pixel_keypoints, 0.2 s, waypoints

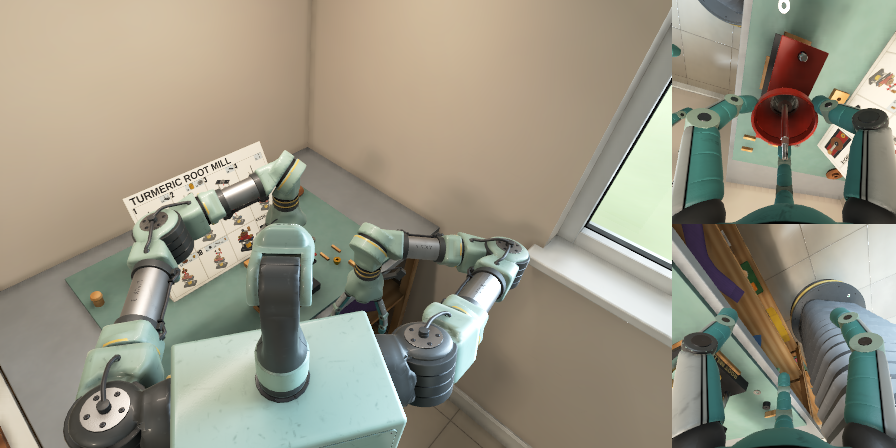R 59 217 1089, -7 74 67, -17 65 -74, 116, tips 0 -66 151, 57 33 151, -57 33 151. L -124 66 1108, -6 74 67, -100 0 -9, 69, tips 0 43 146, 37 -20 146, -37 -21 147. Base. Camera 986, 6 -74 -67

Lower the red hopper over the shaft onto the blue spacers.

R528582500527593508518672491t500484496i513508496m486508496 L449483500435538501465538500t500482496i480513494m520514494 B500500500
